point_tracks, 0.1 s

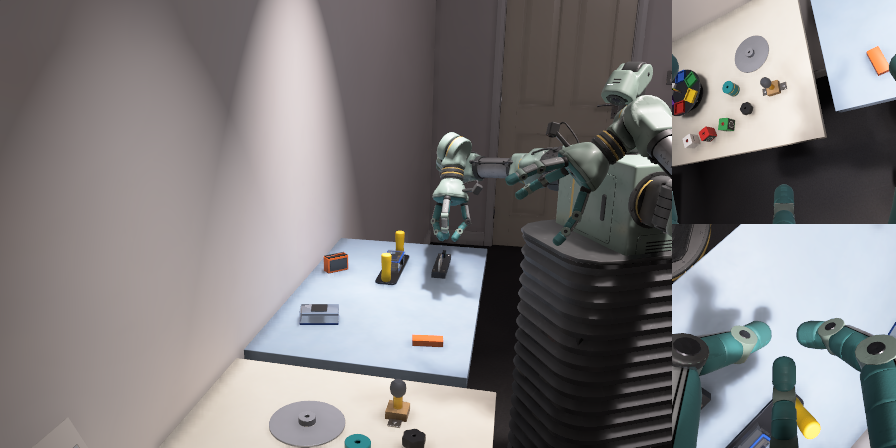R 295 29 1665, -11 98 -18, -98 -13 -12, 22, tips 0 -19 146, 16 9 146, -16 9 146. L 362 -37 1169, -76 60 22, 7 -27 96, 142, tips 0 82 147, 71 -41 147, -71 -41 147. Base. Camera 1483, -1 -96 -29
0: (450.1, 190.1, 1.687)
1: (454.2, 235.1, 1.667)
2: (439.1, 233.1, 1.662)
3: (0.000, -0.019, 0.146)
4: (0.016, 0.009, 0.146)
5: (-0.016, 0.009, 0.146)
10: (585.5, 162.4, 1.142)
11: (520.9, 193.0, 1.247)
12: (541.0, 214.1, 1.092)
13: (0.000, 0.082, 0.147)
14: (0.071, -0.041, 0.147)
15: (-0.071, -0.041, 0.147)
base: (0.000, 0.000, 0.000)

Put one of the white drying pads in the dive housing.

0: (447.8, 188.9, 1.712)
1: (450.3, 233.6, 1.716)
2: (435.1, 232.0, 1.715)
4: (0.016, 0.010, 0.147)
5: (-0.016, 0.010, 0.147)
10: (585.6, 162.3, 1.143)
11: (521.0, 192.9, 1.247)
12: (541.1, 213.9, 1.092)
